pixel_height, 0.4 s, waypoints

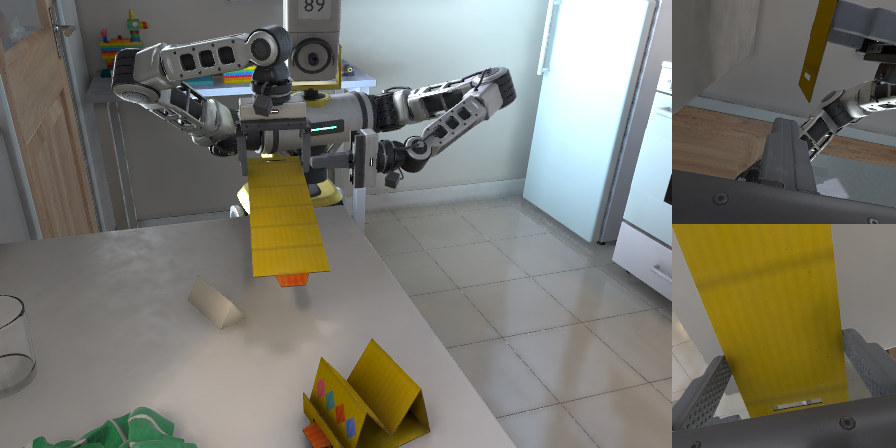R -107 356 945, 0 100 0, -99 0 -16, 98. L -35 388 1057, -97 0 -25, 0 -100 1, 0. Base. Camera 507, 0 45 90, 100 -1 0

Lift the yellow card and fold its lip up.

R278164152500461500493 L304161121 B499500500
